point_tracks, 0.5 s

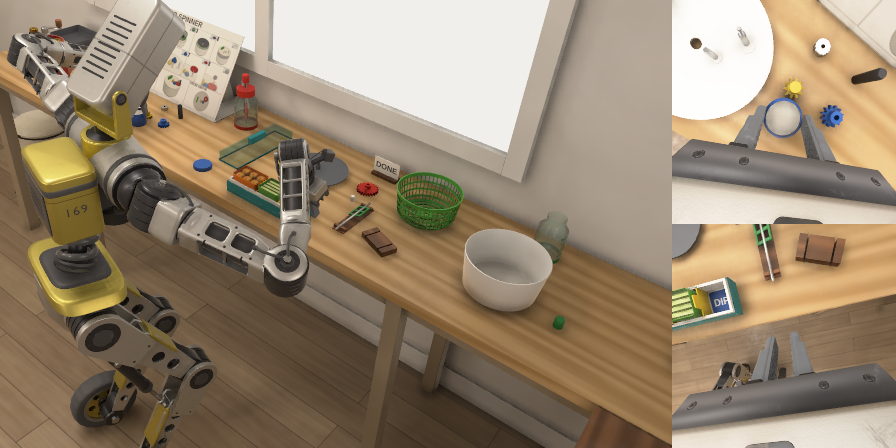R -62 -35 1576, 15 58 80, 80 41 -44, 18. L -656 -378 2119, 2 54 84, 97 21 -15, 49. Base. Camera 1081, 8 -79 -60
0: (300.4, 177.8, 1.480)
1: (303.6, 205.8, 1.585)
2: (315.8, 212.1, 1.568)
10: (125.2, 82.1, 2.018)
11: (145.4, 110.3, 2.114)
12: (126.2, 106.5, 2.124)
base: (0.000, 0.000, 0.000)

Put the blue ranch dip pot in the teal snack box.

10: (125.1, 71.3, 1.992)
11: (145.2, 100.4, 2.087)
12: (127.2, 96.6, 2.098)
